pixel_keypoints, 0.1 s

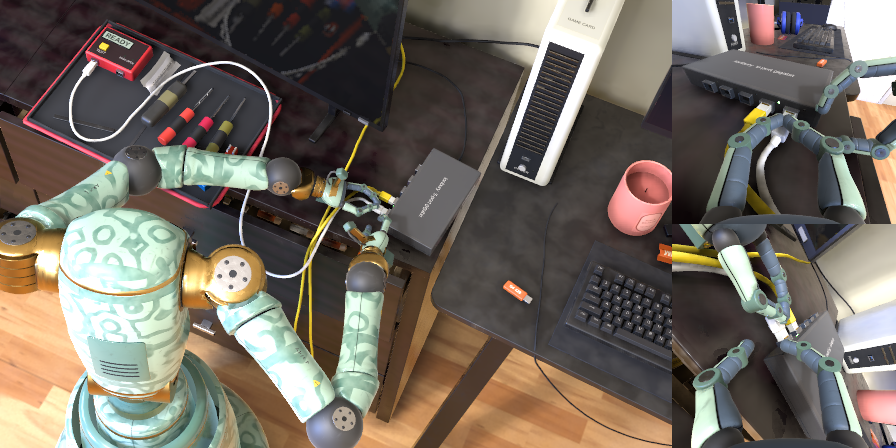R 77 -7 1946, 16 -59 79, 64 -55 -54, 21, tips 0 -30 97, 0 2 95. L 69 -36 1967, 94 27 19, -15 86 -50, 0, tips 0 4 95, 0 -4 97. Camera 1714, 5 -50 -87

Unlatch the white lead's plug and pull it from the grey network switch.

R533555500536501499549484501t500500500i500500500 L474440500537477499538459501t500507501i500495499
